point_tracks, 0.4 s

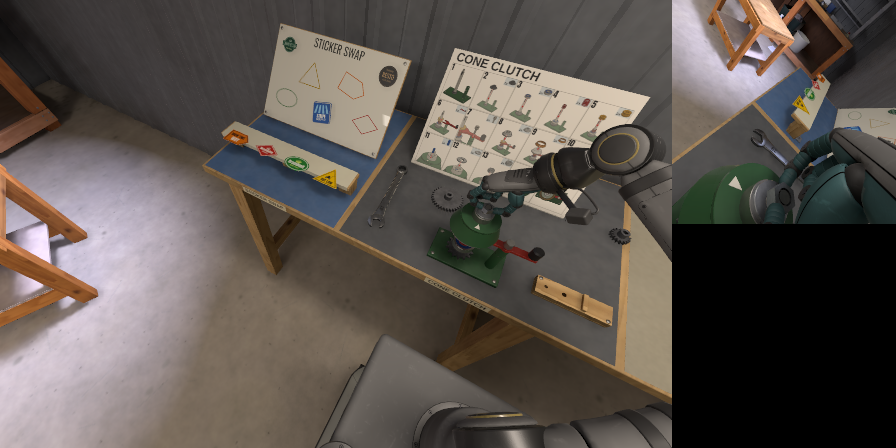R 291 -27 578, 1 55 83, -86 -42 29, 7, tips 14 25 90, 16 52 92, 5 36 56. Base. Camera 1459, 0 -55 -83
0: (515.7, 164.6, 0.478)
1: (492.0, 211.8, 0.574)
2: (478.1, 206.2, 0.581)
3: (0.014, 0.025, 0.090)
4: (0.016, 0.052, 0.092)
5: (0.005, 0.036, 0.056)
base: (0.000, 0.000, 0.000)

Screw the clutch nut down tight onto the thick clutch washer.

0: (517.2, 164.5, 0.476)
1: (487.0, 212.9, 0.571)
2: (484.1, 204.6, 0.582)
3: (0.015, 0.031, 0.088)
4: (0.017, 0.044, 0.088)
5: (0.005, 0.036, 0.054)
